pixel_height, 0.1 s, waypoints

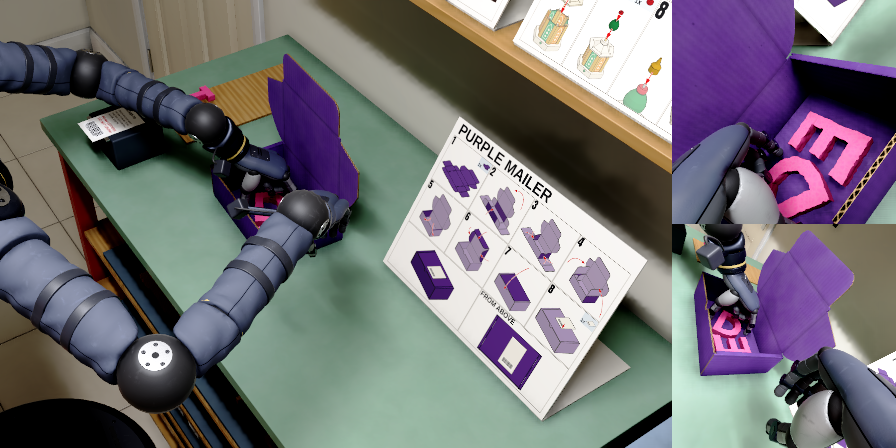R -42 1033 1118, 3 98 17, 18 -17 97, 24, tips 15 28 125, 21 66 125, 4 66 125, -12 67 121, -28 69 109. L -131 1162 1355, 0 100 0, -99 0 -17, 56, tips 15 2 124, 15 -94 126, 6 -43 74, -10 -40 66, -21 -39 60. Base. Camera 1182, 0 67 75, 100 1 0

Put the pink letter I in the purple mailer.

R313239149t500501500i500500500m500500499r500499500l500500500 L265165107500500500501t500501500i500500500m500500499r500500500l500500498 B500500500
